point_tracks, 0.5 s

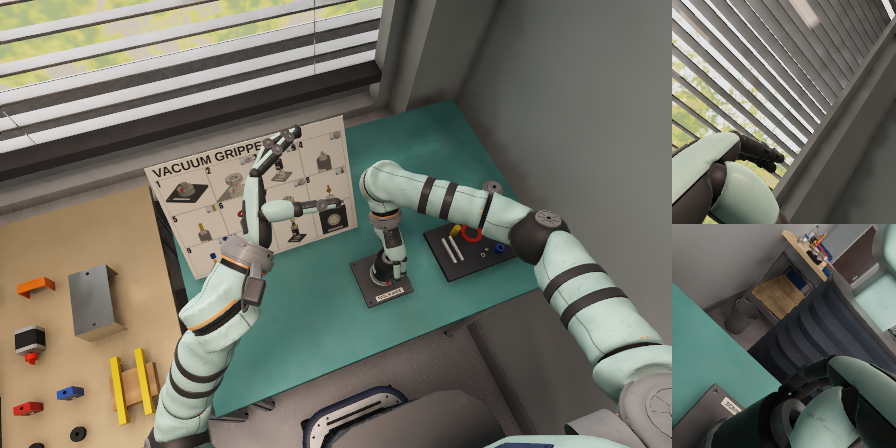R 121 82 900, -4 45 89, 27 86 -42, 61, tips 13 3 104, 18 76 105, 4 76 105. L -28 -67 494, 87 -48 14, 49 87 -6, 81, tips 13 10 103, 18 -89 104, 3 -89 105. Base. Camera 953, 4 -44 -90
0: (399.7, 237.1, 0.793)
1: (383.9, 243.8, 0.917)
2: (396.0, 276.8, 0.883)
3: (0.013, 0.003, 0.104)
4: (0.018, 0.076, 0.105)
5: (0.004, 0.076, 0.105)
10: (222.2, 214.6, 0.477)
11: (332.5, 203.6, 0.491)
12: (292.0, 131.8, 0.497)
13: (0.013, 0.010, 0.103)
14: (0.018, -0.089, 0.104)
15: (0.003, -0.089, 0.105)
base: (0.000, 0.000, 0.000)

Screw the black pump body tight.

0: (399.7, 237.1, 0.793)
1: (384.7, 245.8, 0.915)
2: (395.0, 273.9, 0.886)
3: (0.013, 0.009, 0.104)
4: (0.018, 0.070, 0.105)
5: (0.004, 0.070, 0.105)
10: (222.5, 214.5, 0.477)
11: (332.7, 203.4, 0.491)
12: (292.2, 131.7, 0.497)
